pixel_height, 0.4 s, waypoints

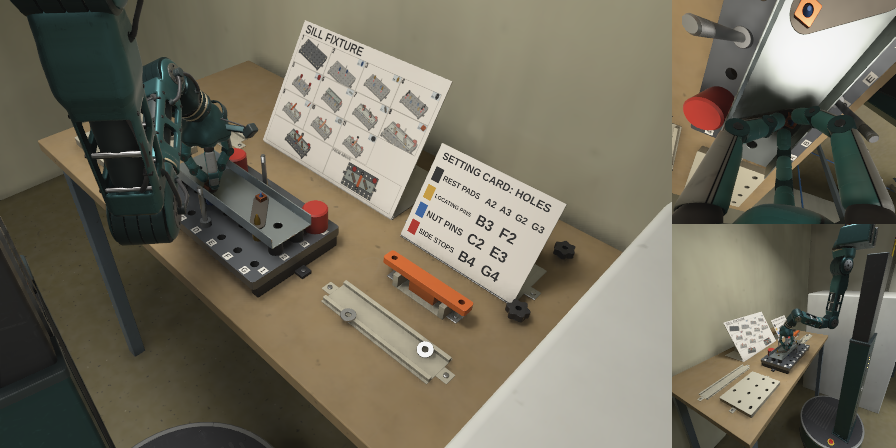R -238 673 916, 0 100 1, -69 0 -73, 14, tips 0 -8 151, 17 10 152, -16 9 152. Base. Camera 776, 1 66 76, 100 -1 0

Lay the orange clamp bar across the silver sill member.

R211173109500500500530t500481501i511506501m489506501 B500500500
